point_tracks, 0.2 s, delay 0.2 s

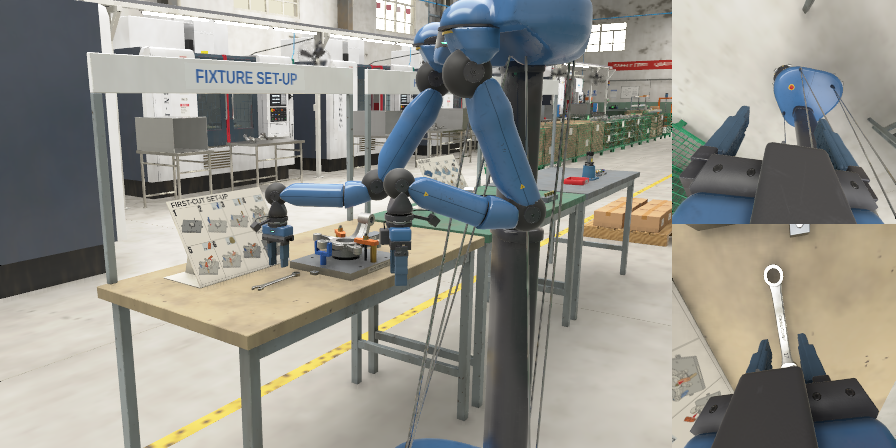R -187 124 1969, 1 98 20, 82 11 -57, 39. L 153 123 1482, 1 98 20, -1 -20 98, 94. Base. Camera 1432, -1 -98 -20
0: (276.6, 225.1, 1.945)
1: (270.8, 259.9, 1.986)
2: (284.6, 262.5, 1.952)
10: (397.9, 225.4, 1.458)
11: (394.8, 267.0, 1.538)
12: (400.2, 280.2, 1.426)
base: (0.000, 0.000, 0.000)

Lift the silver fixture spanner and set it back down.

0: (276.9, 224.9, 1.947)
1: (271.1, 259.7, 1.987)
2: (284.9, 262.3, 1.953)
10: (398.5, 225.0, 1.459)
11: (395.3, 266.6, 1.539)
12: (400.7, 279.7, 1.428)
base: (0.029, 0.041, -0.062)
